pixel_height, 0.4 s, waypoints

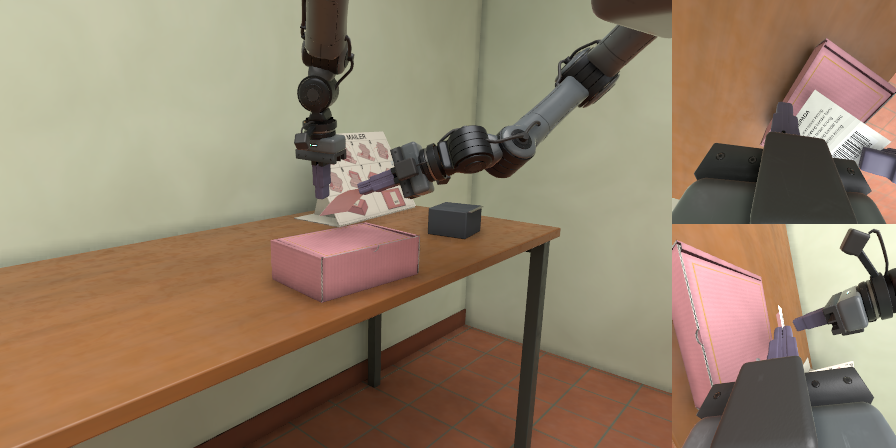R 58 139 949, -87 37 33, -26 -91 33, 0. L -30 160 1033, 2 98 20, 85 9 -52, 0. Base. Camera 326, 0 22 98, 100 0 0

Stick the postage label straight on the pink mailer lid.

R369203155500499500499 L322191165500500500500 B500500500
